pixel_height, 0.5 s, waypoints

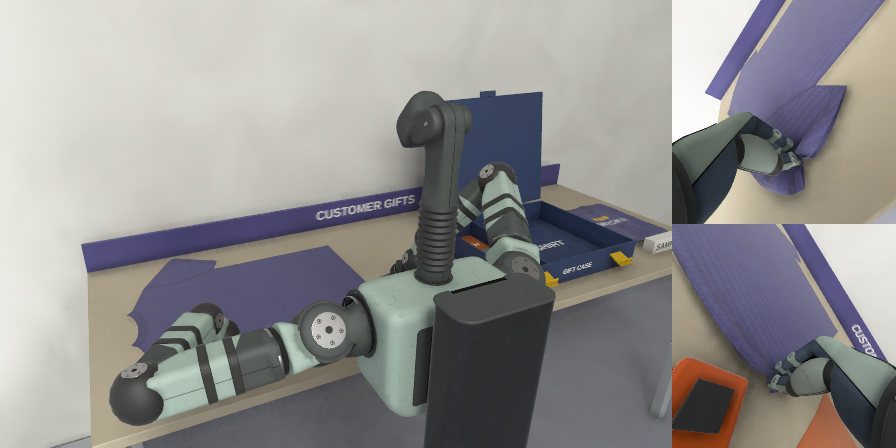R 127 799 1255, -1 100 0, -70 -1 72, 1, tips 13 30 106, 18 44 106, 3 44 106, -11 39 103. L -263 799 957, 0 100 0, 41 0 -91, 0, tips 13 -29 105, 19 -41 105, 5 -41 105, -10 -38 103. Base. Camera 813, 0 40 92, 100 1 0

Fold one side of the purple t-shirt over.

R380302021500500500499t504536482i498481491m501490495r500499499 L224364035500500500501t504466483i497519489m499509495r500499500 B500500500
